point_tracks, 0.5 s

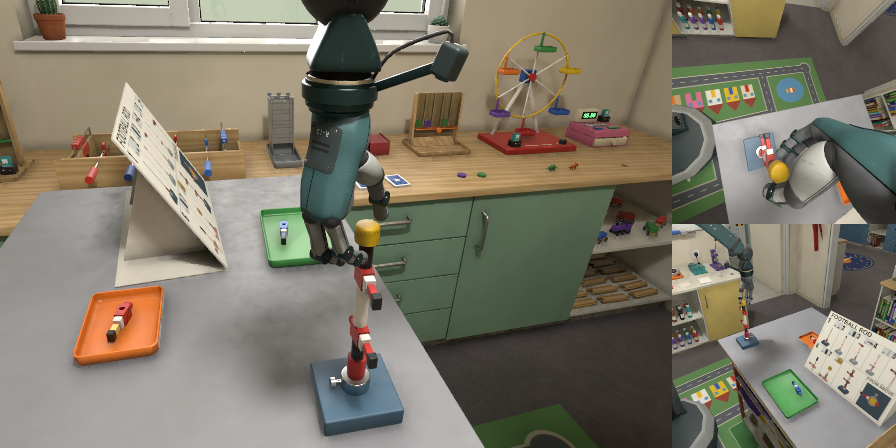R 31 8 475, 37 50 78, -55 80 -26, 38, tips 15 20 124, 24 73 126, 6 73 125. Base. Camera 1282, 4 -88 -47
0: (319.9, 160.4, 0.381)
1: (379.3, 208.8, 0.482)
2: (349.9, 253.0, 0.467)
3: (0.015, 0.020, 0.124)
4: (0.024, 0.073, 0.126)
5: (0.006, 0.073, 0.125)
base: (0.000, 0.000, 0.000)

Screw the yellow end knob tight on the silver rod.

0: (417.7, 168.7, 0.372)
1: (359.1, 206.3, 0.485)
2: (377.2, 255.8, 0.465)
4: (0.023, 0.073, 0.126)
5: (0.006, 0.074, 0.125)
